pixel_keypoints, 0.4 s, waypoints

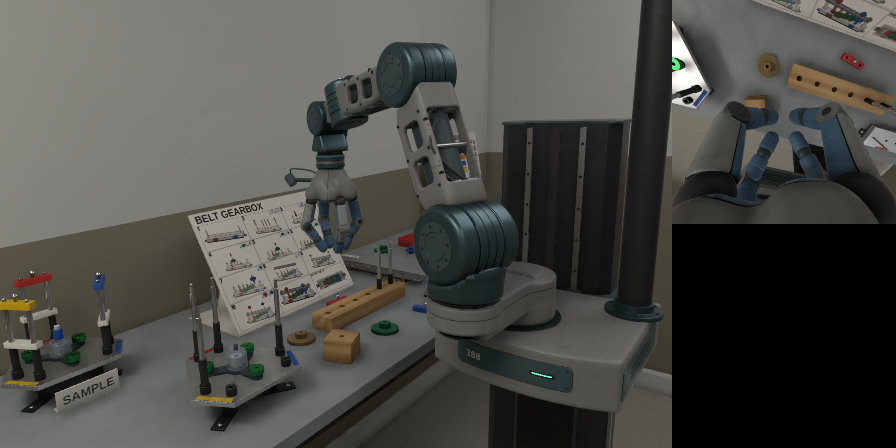R -5 41 1111, 4 98 21, 93 -11 35, 28, tips 0 -23 157, 23 0 158, 0 24 158, -24 0 157. Base. Camera 492, -4 -98 -22

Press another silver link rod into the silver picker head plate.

R525441613516517613537513610t500500500i500500500m500500499r500500500 B500500500
